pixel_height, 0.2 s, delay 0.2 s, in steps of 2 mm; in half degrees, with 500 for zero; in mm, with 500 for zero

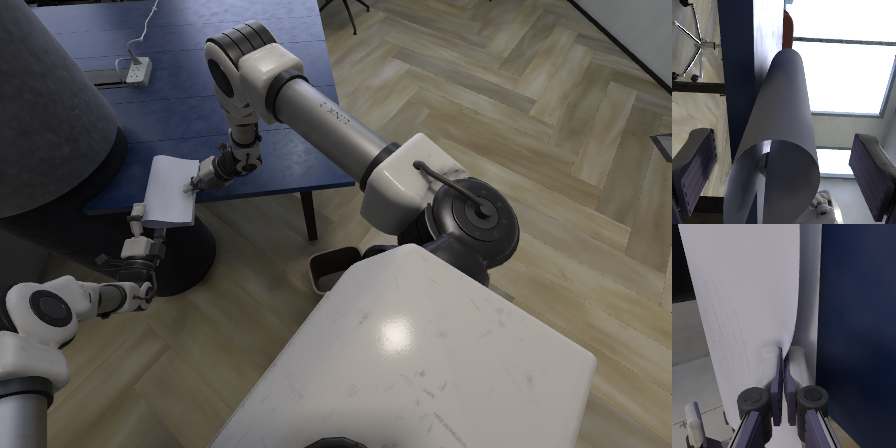R -415 646 466, -86 50 -12, 49 87 8, 1. L -490 638 373, -12 2 99, -1 -100 1, 86. Camera 1414, 0 88 48, 100 0 0

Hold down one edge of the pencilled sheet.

R189188383500500500499 L151213388500499500500
